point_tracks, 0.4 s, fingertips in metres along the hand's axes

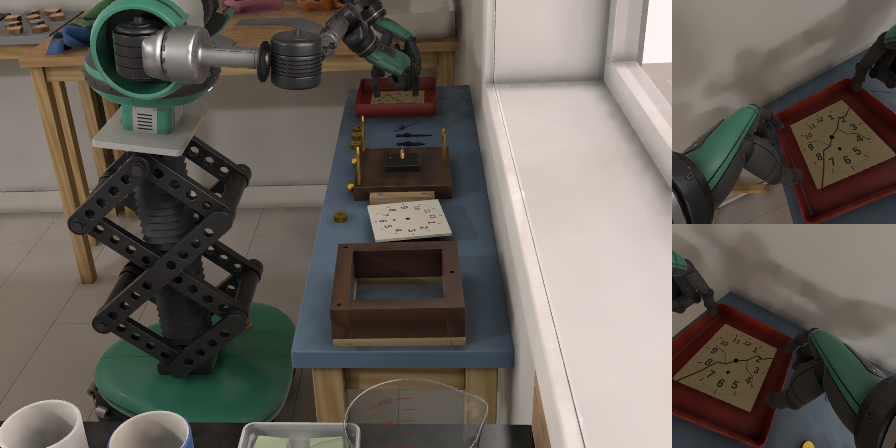R 140 -306 1936, 9 74 67, 99 -1 -13, 49, tips 15 3 124, 15 91 125, 6 44 74, -10 40 66, -22 39 59. L 159 -380 2076, 4 97 24, -99 0 13, 50, tips 14 -3 125, 15 -91 126, 6 -44 74, -10 -40 66, -21 -40 58. Base. Camera 1552, -7 -88 -47
0: (392.8, 45.4, 1.856)
1: (380.3, 91.4, 1.940)
2: (410.2, 90.6, 1.932)
3 thumb: (0.015, 0.003, 0.124)
4 index: (0.015, 0.091, 0.125)
5 middle: (0.006, 0.044, 0.074)
6 ring: (-0.010, 0.040, 0.066)
7 little: (-0.022, 0.039, 0.059)
10: (398.0, 20.6, 2.046)
11: (384.8, 70.6, 2.080)
12: (412.9, 69.8, 2.071)
13 thumb: (0.014, -0.003, 0.125)
14 index: (0.015, -0.091, 0.126)
15 middle: (0.006, -0.044, 0.074)
16 ring: (-0.010, -0.040, 0.066)
17 little: (-0.021, -0.040, 0.058)
base: (0.000, 0.000, 0.000)

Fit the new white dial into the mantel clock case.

0: (392.6, 32.4, 1.839)
1: (379.7, 79.4, 1.923)
2: (410.1, 78.4, 1.915)
3 thumb: (0.015, 0.002, 0.124)
4 index: (0.015, 0.092, 0.125)
5 middle: (0.006, 0.044, 0.075)
10: (397.9, 8.1, 2.036)
11: (384.4, 58.6, 2.070)
12: (413.1, 57.7, 2.060)
13 thumb: (0.014, -0.002, 0.124)
14 index: (0.015, -0.091, 0.125)
15 middle: (0.006, -0.044, 0.075)
16 ring: (-0.010, -0.040, 0.067)
17 little: (-0.021, -0.040, 0.059)
